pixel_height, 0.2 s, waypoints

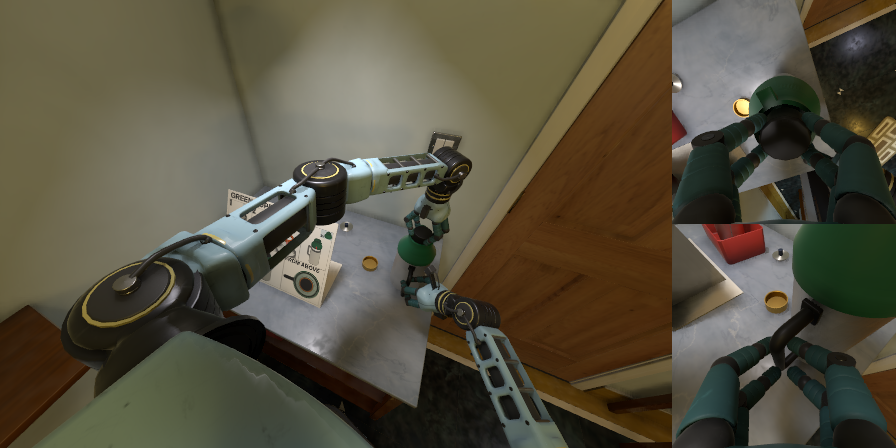R 225 621 346, -32 67 67, 91 0 42, 8, tips 19 -14 132, 19 11 132, -19 11 131, -19 -11 131. L 251 483 441, 0 100 -1, 67 -1 -74, 34, tips 20 25 130, 19 -25 130, -19 -23 130, -19 25 130. Base. Head 40 45. Camera 734, 0 71 71, 100 0 0

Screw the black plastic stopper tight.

R410287113500499500517t499494497i500512500m500512500r500488500 L421232251500496500501t500502500i500498500m500498500r500502500 B500500500 E496498
